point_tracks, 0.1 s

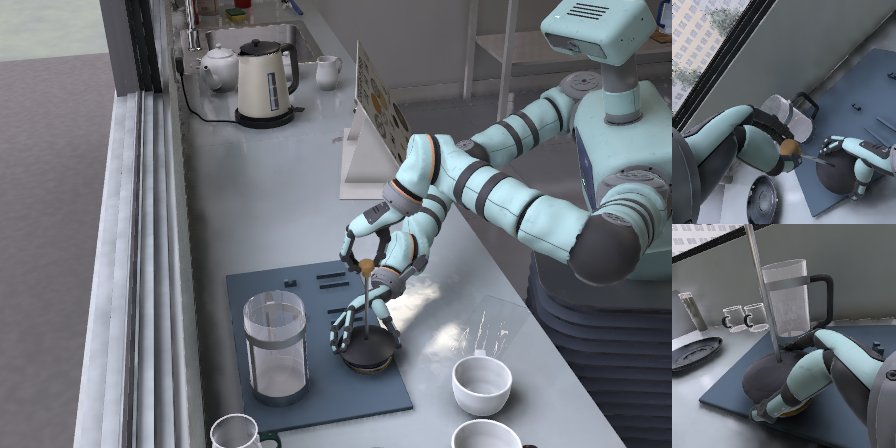R 56 210 1278, 10 90 -42, -98 3 -17, 81, tips 14 -11 102, 19 85 106, 4 94 103. L 49 63 1192, 2 86 52, 96 -16 22, 20, tips 13 -23 104, 20 -54 105, 5 -56 105. Base. Camera 889, -2 -85 -52
0: (359.6, 279.9, 1.329)
1: (395.7, 343.1, 1.287)
2: (338.9, 346.4, 1.269)
3: (0.014, -0.011, 0.102)
4: (0.019, 0.085, 0.106)
5: (0.004, 0.094, 0.103)
10: (365.5, 197.1, 1.130)
11: (377.4, 260.1, 1.196)
12: (353.8, 264.2, 1.187)
13: (0.013, -0.023, 0.104)
14: (0.020, -0.054, 0.105)
15: (0.005, -0.056, 0.105)
base: (0.000, 0.000, 0.000)

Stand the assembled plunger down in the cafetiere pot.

0: (359.5, 281.1, 1.330)
1: (394.3, 344.3, 1.288)
2: (341.0, 347.8, 1.272)
4: (0.019, 0.084, 0.106)
10: (365.2, 197.4, 1.129)
11: (372.7, 261.2, 1.194)
12: (358.0, 263.8, 1.189)
13: (0.013, -0.033, 0.102)
14: (0.019, -0.050, 0.104)
15: (0.005, -0.050, 0.103)
